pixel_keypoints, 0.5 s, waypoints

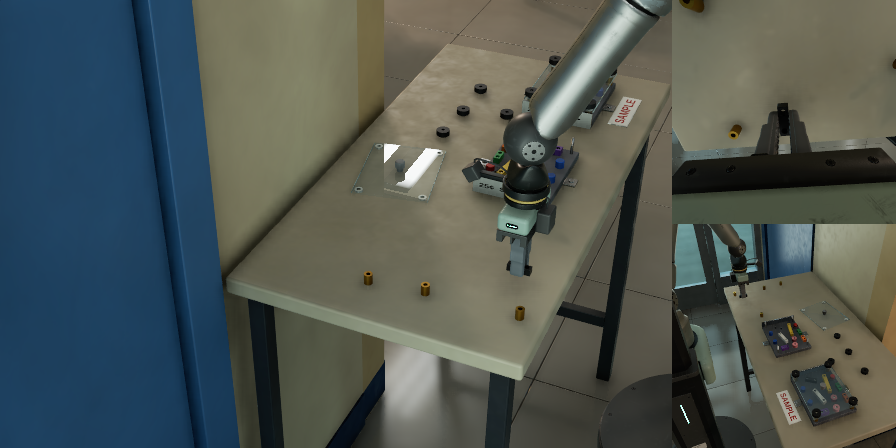R 284 63 1673, 3 83 56, 45 -51 73, 11. Camera 1849, -3 -82 -57

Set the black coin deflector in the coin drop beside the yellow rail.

R691374548682474549688466543
